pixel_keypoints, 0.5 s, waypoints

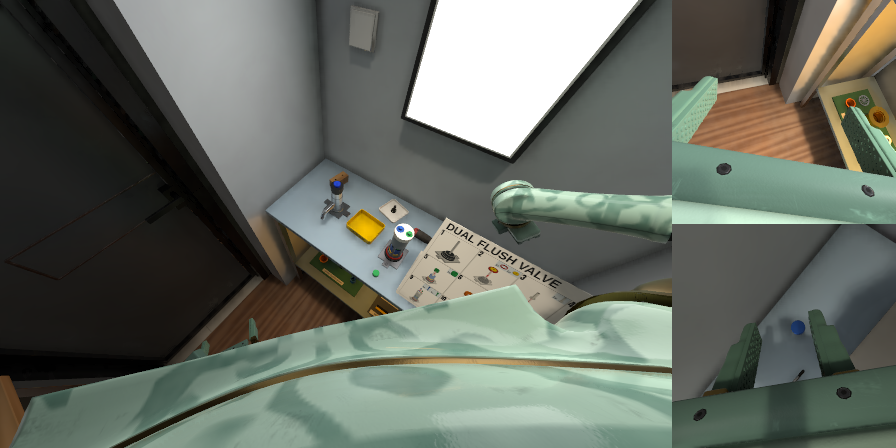R 502 18 629, 59 31 74, 22 83 -52, 43. L -277 290 583, -36 -26 90, 89 -38 25, 110. Base. Camera 749, 0 -54 -84

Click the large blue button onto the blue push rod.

R680516662666532642671558649 L390723500 B500500500
